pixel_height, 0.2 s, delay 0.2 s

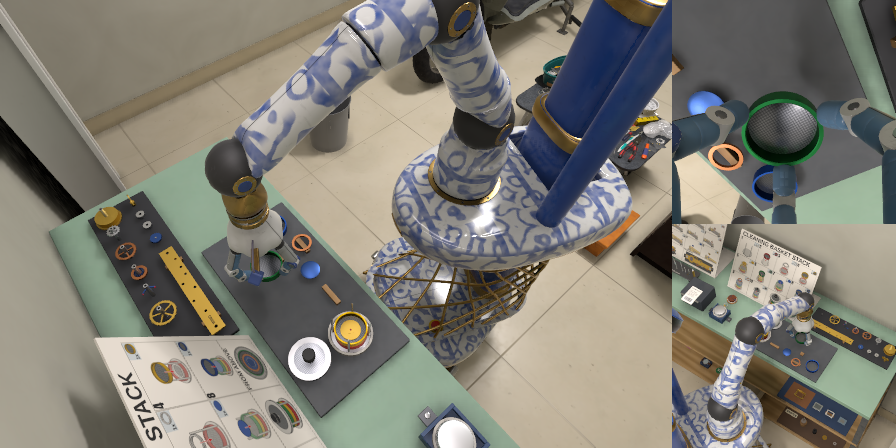R -145 653 364, -1 100 0, -93 -1 37, 54, tips 0 -36 146, 30 17 147, -30 17 147. Camera 737, -2 83 56, 100 3 0

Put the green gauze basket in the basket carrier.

R307287095500500499485t500506499i493496498m507496498
